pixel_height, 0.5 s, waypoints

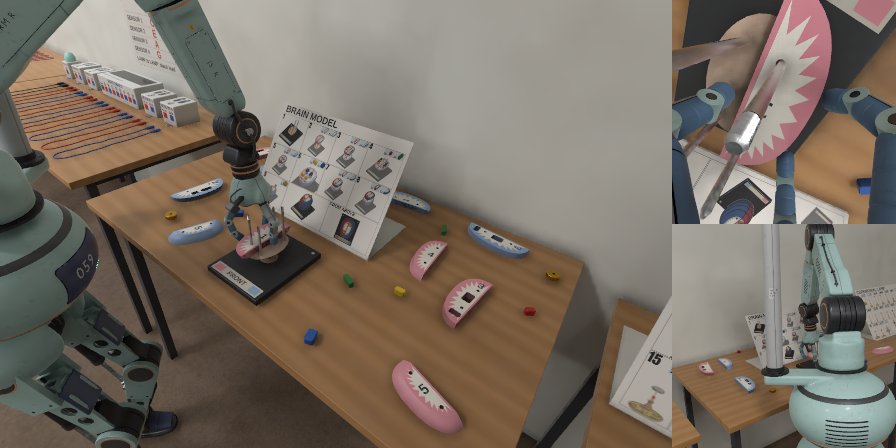R -163 530 701, 11 99 -6, -74 12 66, 77, tips 0 -53 147, 37 22 146, -37 23 146. Base. Camera 598, 2 58 81, 100 -4 0

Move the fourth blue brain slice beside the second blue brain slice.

R254189183500500500507t500503499i506504500m494502500 B500500500
